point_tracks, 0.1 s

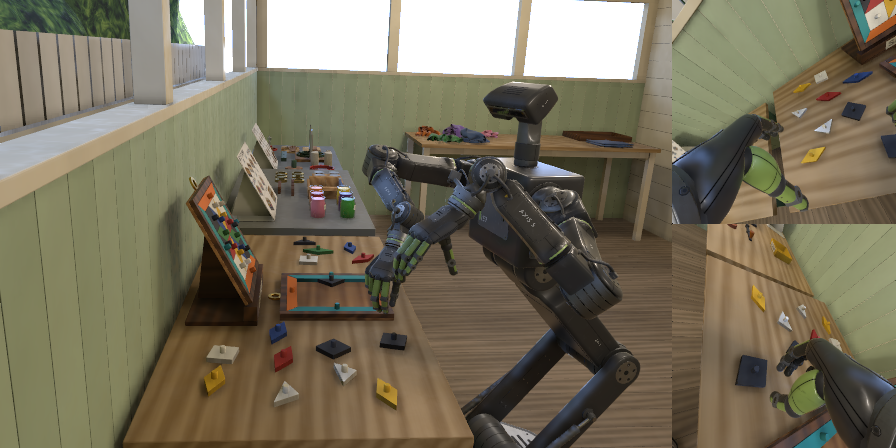R 125 196 1461, -3 96 27, -57 21 -80, 31, tips 15 24 125, 24 70 125, 6 70 125, -10 40 66, -21 39 60. L 177 94 1188, -3 96 27, 97 -4 25, 96, tips 15 12 123, 21 -106 124, 4 -106 125, -13 -107 122, -28 -104 102. Base. Camera 666, 3 -96 -27
0: (389.3, 257.0, 1.428)
1: (391.7, 300.5, 1.481)
2: (381.2, 307.1, 1.440)
3: (0.015, 0.024, 0.125)
4: (0.024, 0.070, 0.125)
5: (0.006, 0.070, 0.125)
6: (-0.010, 0.040, 0.066)
7: (-0.021, 0.039, 0.060)
10: (429.3, 211.7, 1.156)
11: (451.8, 268.7, 1.203)
12: (397.1, 272.1, 1.174)
13: (0.015, 0.012, 0.123)
14: (0.021, -0.106, 0.124)
15: (0.004, -0.106, 0.125)
16: (-0.013, -0.107, 0.122)
17: (-0.028, -0.104, 0.102)
base: (0.000, 0.000, 0.000)

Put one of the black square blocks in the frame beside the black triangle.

0: (395.3, 265.8, 1.406)
1: (397.1, 309.8, 1.458)
2: (387.0, 316.8, 1.417)
3: (0.015, 0.023, 0.125)
7: (-0.022, 0.039, 0.059)
10: (429.2, 211.6, 1.156)
11: (451.7, 268.6, 1.203)
12: (397.0, 272.0, 1.175)
